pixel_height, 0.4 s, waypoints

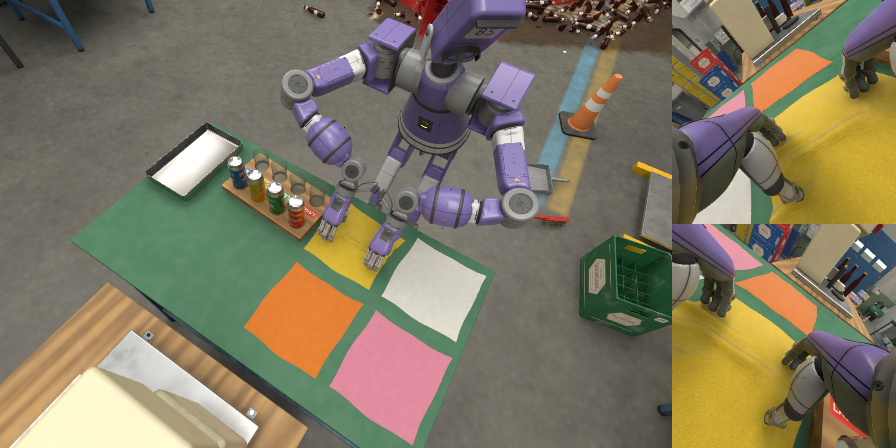R 68 1020 616, 1 100 1, -53 2 -85, 73, tips 15 3 124, 21 91 126, 3 90 125, -13 91 121. L 193 1019 526, 1 100 1, 54 -1 84, 73, tips 15 -3 125, 21 -91 126, 4 -91 126, -13 -91 122. Base. Camera 1035, 5 85 53, 100 -6 0

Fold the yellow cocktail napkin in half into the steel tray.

R336229011501500500499t499500500i501500500m500501500r500501500 L374254011499500501491t501491500i500505500m500503500r500506500 B500500500
